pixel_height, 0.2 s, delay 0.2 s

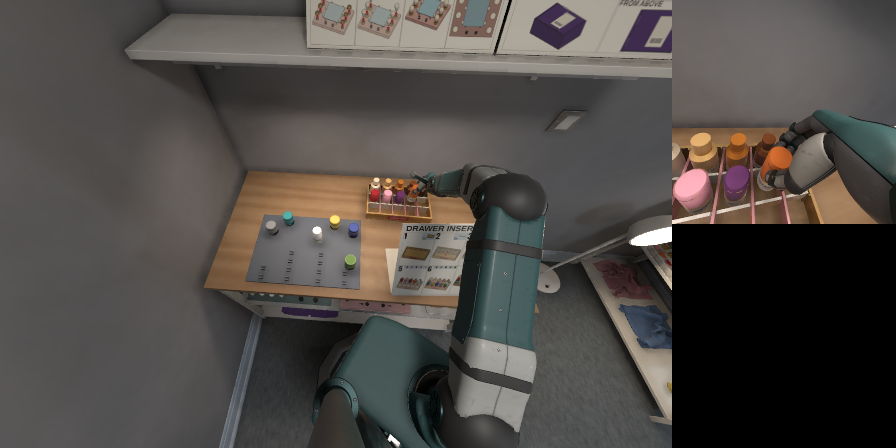R 340 722 624, -30 92 25, 65 0 76, 30, tips 15 23 124, 24 68 125, 6 69 125. Base. Head 35 58. Camera 850, 0 85 53, 100 0 0

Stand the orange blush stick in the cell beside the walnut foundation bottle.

R416188125500500500485t501513497i499493498m500494498 B500500500
